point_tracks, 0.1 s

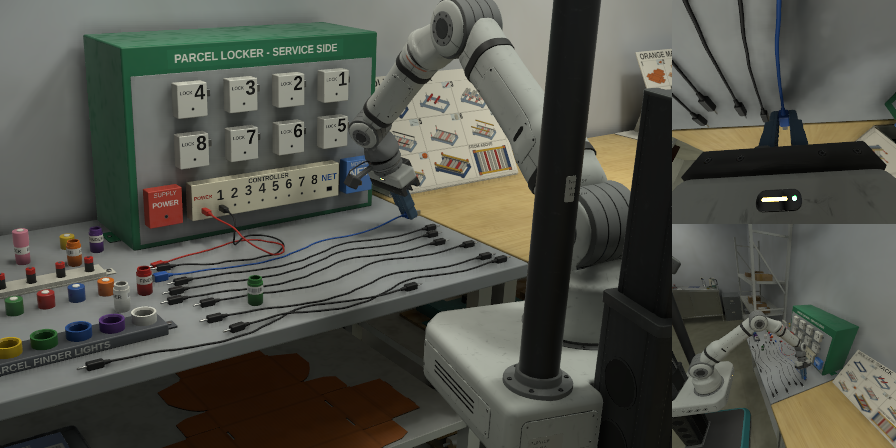R 155 -27 1863, 39 76 52, -56 -26 79, 14. Base. Camera 618, 2 -95 -33
0: (387.4, 166.3, 1.800)
1: (412.2, 212.4, 1.850)
2: (402.4, 208.5, 1.876)
base: (0.000, 0.000, 0.000)

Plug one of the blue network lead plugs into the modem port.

0: (382.8, 152.5, 1.791)
1: (408.4, 197.7, 1.843)
2: (401.5, 196.9, 1.858)
